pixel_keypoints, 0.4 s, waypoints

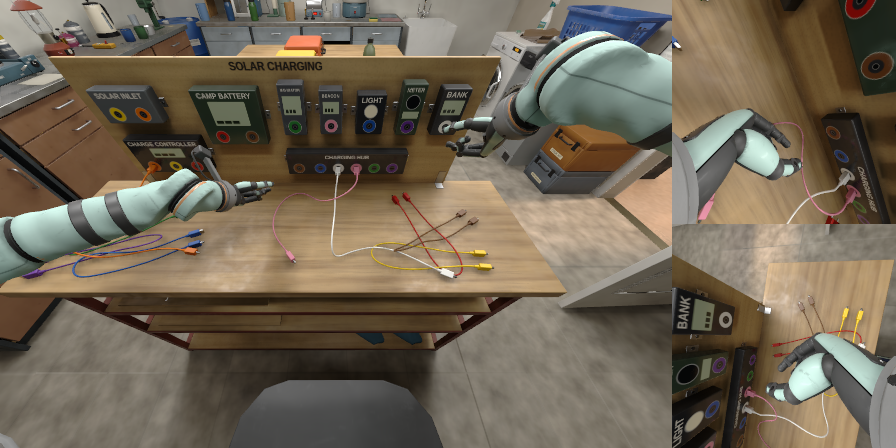R 227 -172 447, -60 -31 74, 52 55 65, 11, tips 13 23 104, 13 56 105, 6 36 62. L -173 -93 569, 79 -33 52, 44 -28 -85, 10, tips 13 -23 104, 13 -56 105, 5 -36 62. Base. Head 0 42. Camera 503, 0 -64 -76

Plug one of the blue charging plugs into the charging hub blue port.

R756313284652320346656345357t500500500i500501500m500500500 L334468473394460476391460487t500500500i500500500m500500500 B500500500
